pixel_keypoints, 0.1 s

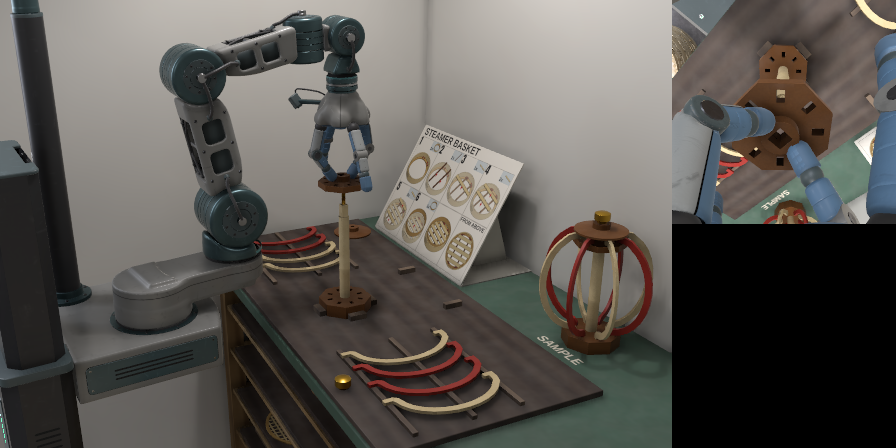R 14 -103 1572, 2 94 35, 90 -16 40, 22, tips 0 -23 157, 99 0 156, 0 17 157, -99 0 156. Base. Camera 753, -2 -94 -35

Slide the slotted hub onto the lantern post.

R505333500501424502513422499t500509496i500500500m500486493r500500500 B500500500
